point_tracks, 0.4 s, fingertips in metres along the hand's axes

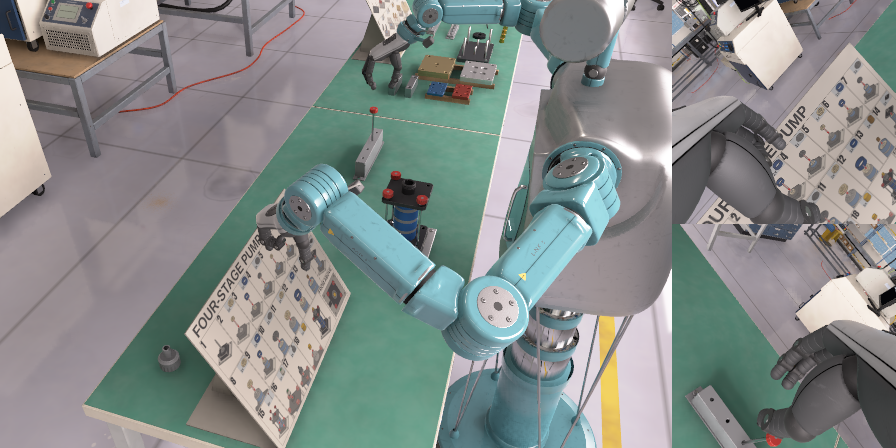R 126 -381 1638, 0 79 61, -100 -2 3, 32, tips 15 23 124, 24 70 125, 7 70 125. L -85 50 1031, 8 71 70, 79 38 -48, 44, tips 15 -6 124, 15 -87 125, 6 -44 74. Base. Camera 1783, 0 -79 -62
0: (383.7, 39.6, 1.565)
1: (391.0, 83.0, 1.638)
2: (371.8, 82.6, 1.639)
3 thumb: (0.015, 0.023, 0.124)
4 index: (0.024, 0.070, 0.125)
5 middle: (0.007, 0.070, 0.125)
10: (274.9, 200.6, 0.948)
11: (299.9, 260.2, 1.016)
12: (271.6, 245.1, 1.047)
13 thumb: (0.015, -0.006, 0.124)
14 index: (0.015, -0.087, 0.125)
15 middle: (0.006, -0.044, 0.074)
base: (0.000, 0.000, 0.000)

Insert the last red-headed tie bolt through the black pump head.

0: (376.4, 46.6, 1.652)
1: (383.4, 87.3, 1.726)
2: (365.2, 87.1, 1.726)
3 thumb: (0.014, 0.023, 0.124)
5 middle: (0.006, 0.071, 0.126)
10: (274.9, 200.6, 0.948)
11: (299.8, 260.2, 1.016)
12: (271.7, 245.2, 1.047)
15 middle: (0.006, -0.043, 0.074)
